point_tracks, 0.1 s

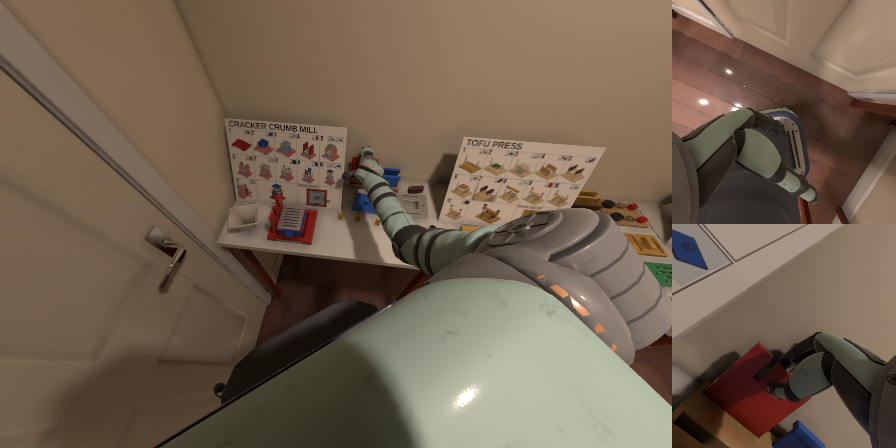R 113 -245 875, 7 5 100, 11 -99 4, 18, tips 13 24 105, 17 55 105, 3 54 105. L -261 527 785, 34 -39 85, 25 -84 -49, 81, tips 13 10 103, 18 -89 104, 3 -90 105. Base. Head -29 57. Camera 1563, 0 -54 -84
0: (366.0, 148.5, 0.755)
1: (363.3, 165.0, 0.874)
2: (364.3, 155.4, 0.875)
3: (0.013, 0.024, 0.105)
4: (0.017, 0.055, 0.105)
5: (0.003, 0.054, 0.105)
10: (235.8, 411.4, 0.682)
11: (261.7, 365.8, 0.760)
12: (259.1, 380.5, 0.809)
13: (0.013, 0.010, 0.103)
14: (0.018, -0.089, 0.104)
15: (0.003, -0.090, 0.105)
base: (0.000, 0.000, 0.000)
head: (-0.499, 0.999)

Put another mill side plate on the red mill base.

0: (366.1, 148.7, 0.756)
1: (363.4, 165.1, 0.875)
2: (364.4, 155.7, 0.876)
3: (0.013, 0.027, 0.105)
4: (0.017, 0.052, 0.105)
5: (0.003, 0.053, 0.106)
10: (235.8, 411.4, 0.682)
11: (261.8, 365.7, 0.760)
12: (259.1, 380.5, 0.809)
